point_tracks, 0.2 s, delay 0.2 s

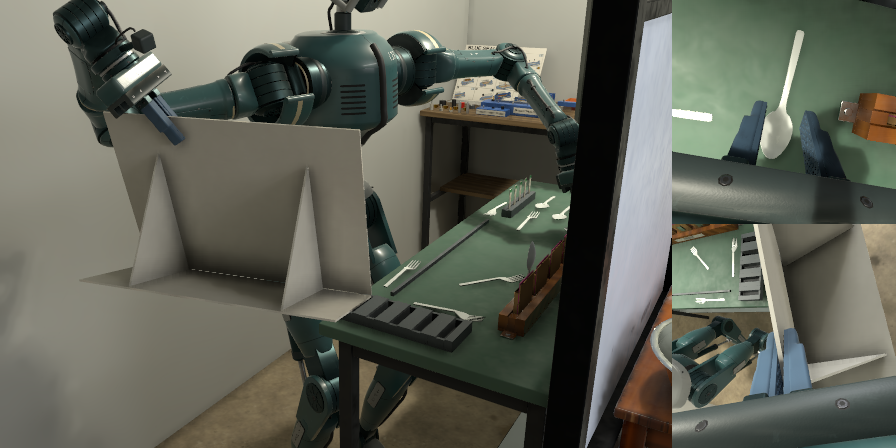R -245 -138 1053, 59 74 31, -31 56 -77, 3. L 619 -24 1685, 31 94 11, -58 29 -76, 32. Base. Camera 623, -1 -94 -34
0: (122.6, 70.0, 1.016)
1: (179.9, 129.8, 1.062)
2: (172.7, 136.7, 1.044)
10: (573.0, 166.8, 1.671)
11: (583.0, 216.1, 1.665)
12: (589.5, 210.2, 1.705)
base: (0.000, 0.000, 0.000)

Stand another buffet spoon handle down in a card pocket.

0: (122.0, 69.6, 1.017)
1: (179.3, 129.5, 1.061)
2: (173.0, 135.5, 1.046)
10: (573.7, 169.7, 1.672)
11: (584.5, 218.3, 1.670)
12: (589.6, 213.8, 1.701)
